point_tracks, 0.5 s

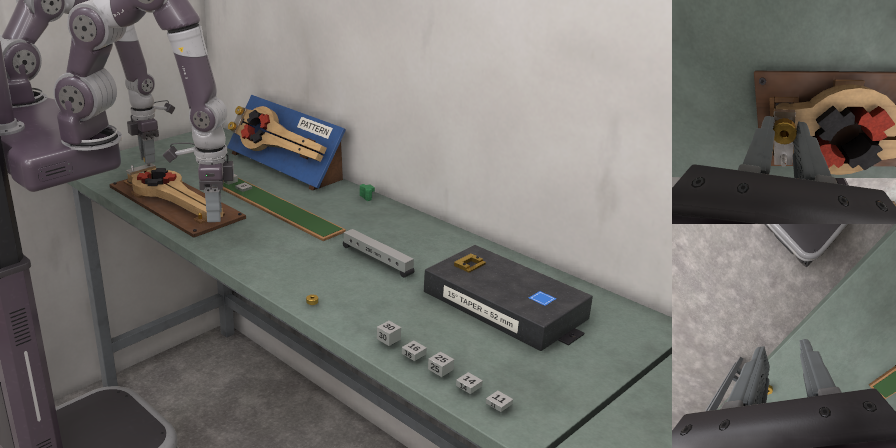R -267 -27 1794, -1 90 44, -8 -44 89, 38. L -554 -197 2399, -1 90 43, 54 37 -76, 26. Base. Camera 961, 0 -90 -44
0: (210.2, 159.9, 1.741)
1: (212.6, 216.5, 1.768)
2: (214.1, 205.2, 1.820)
10: (142.7, 117.1, 2.347)
11: (149.5, 158.5, 2.381)
12: (143.9, 153.8, 2.416)
base: (0.000, 0.000, 0.000)

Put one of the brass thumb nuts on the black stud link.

0: (210.2, 160.0, 1.741)
1: (212.7, 216.5, 1.768)
2: (214.1, 205.3, 1.820)
10: (142.8, 119.1, 2.351)
11: (147.1, 160.2, 2.386)
12: (146.7, 156.0, 2.418)
